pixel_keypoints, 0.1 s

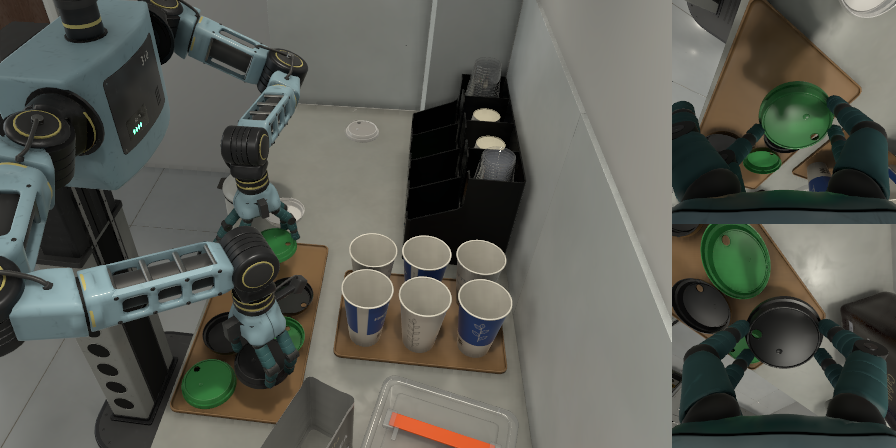R -117 210 889, 0 74 67, 67 50 -55, 70, tips 18 -43 131, 19 43 131, -19 43 131, -19 -43 131. L -144 30 1109, 6 75 66, 89 -34 31, 112, tips 19 52 132, 19 -92 115, -19 -30 132, -19 61 132. Base. Camera 855, 0 -74 -67

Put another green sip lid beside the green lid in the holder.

R419623500412673495440718505t500505500i501491500m501491500r501509500 L443414528483472518422499533t500496501i500500500m500512498r500489502 B500500500
